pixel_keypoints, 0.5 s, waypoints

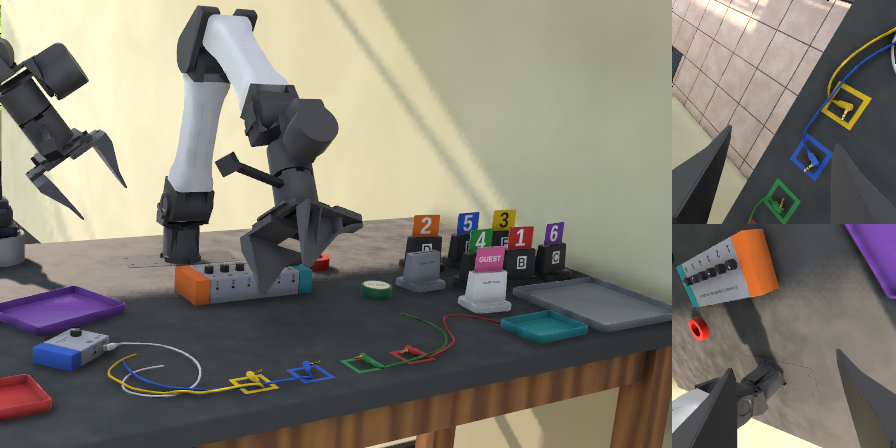R -349 -40 1344, 49 77 42, -76 61 -24, 75. L -63 56 1090, 16 87 -47, -71 43 55, 75. Camera 434, 8 -97 -22

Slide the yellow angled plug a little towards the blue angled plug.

done
